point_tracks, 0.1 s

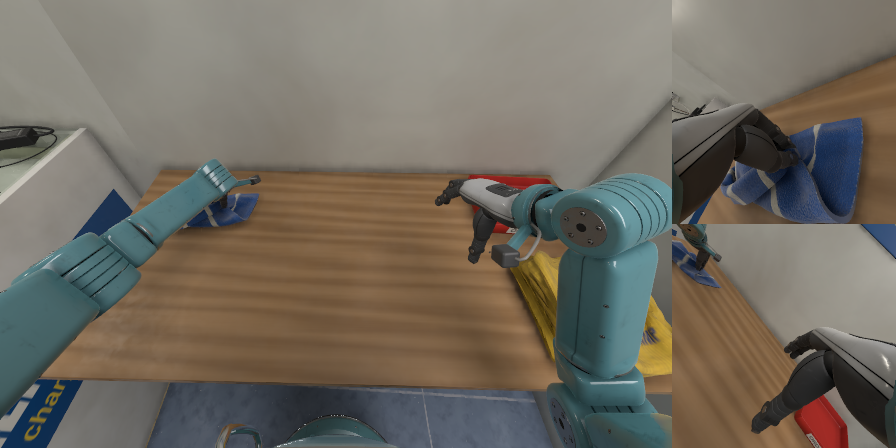R 214 5 477, -5 50 86, -26 -84 48, 96, tips 15 -12 123, 21 106 124, 5 107 125. L -326 -64 769, -10 54 83, 64 68 -36, 0, tips 15 -37 125, 21 -52 126, 6 -49 125. Base. Head 0 50. Camera 581, 0 -64 -77
0: (494.2, 182.9, 0.373)
1: (472.9, 255.4, 0.449)
2: (441.9, 199.6, 0.504)
3: (0.015, -0.012, 0.123)
4: (0.021, 0.106, 0.124)
5: (0.005, 0.107, 0.125)
10: (208.3, 171.0, 0.669)
11: (222.3, 202.9, 0.766)
12: (218.9, 198.4, 0.773)
13: (0.015, -0.037, 0.125)
14: (0.021, -0.052, 0.126)
15: (0.006, -0.049, 0.125)
base: (0.000, 0.000, 0.000)
head: (0.000, 0.873)

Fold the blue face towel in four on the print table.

4: (0.021, 0.106, 0.125)
5: (0.004, 0.107, 0.125)
10: (208.5, 171.0, 0.670)
11: (222.5, 202.8, 0.767)
12: (219.1, 198.3, 0.774)
13: (0.020, -0.076, 0.105)
14: (0.019, -0.025, 0.113)
15: (0.005, -0.039, 0.119)
